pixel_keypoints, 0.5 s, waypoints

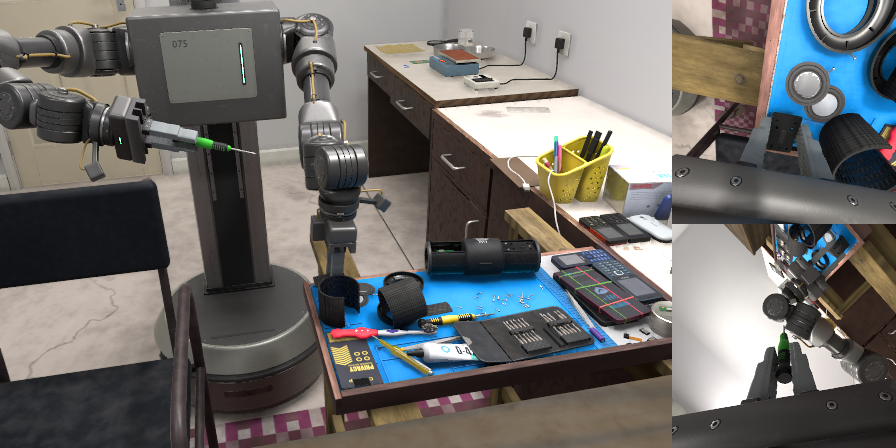R -241 -136 983, 98 18 8, -16 53 83, 16. L -3 91 1081, -6 89 45, 18 45 -87, 31. Camera 611, -3 -89 -46

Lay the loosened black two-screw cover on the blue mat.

R281355501354369507355381494 L501495504499593506495573502
